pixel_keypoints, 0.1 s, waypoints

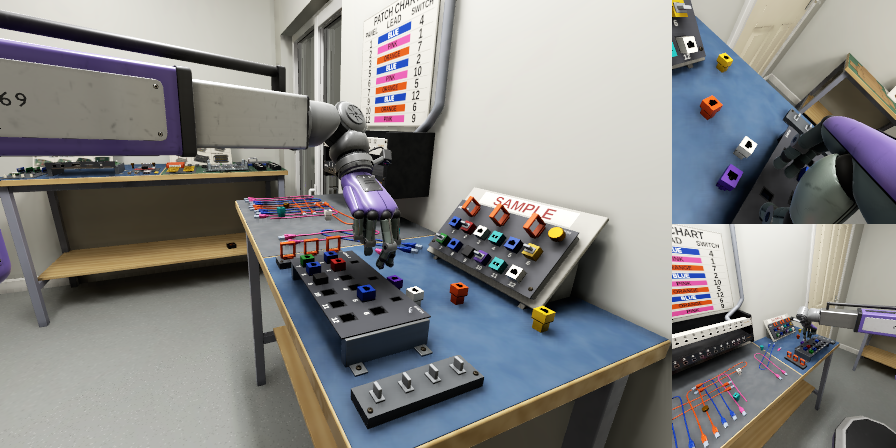R 68 49 529, -3 95 30, 43 28 -86, 36, tips 15 23 122, 24 73 123, 6 73 123, -8 31 78, -18 33 70. Base. Camera 285, 2 -96 -29

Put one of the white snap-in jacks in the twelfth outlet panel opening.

R582465466564562473589585464t500499500i500501500m500500500r500500499l500500501 B500500500
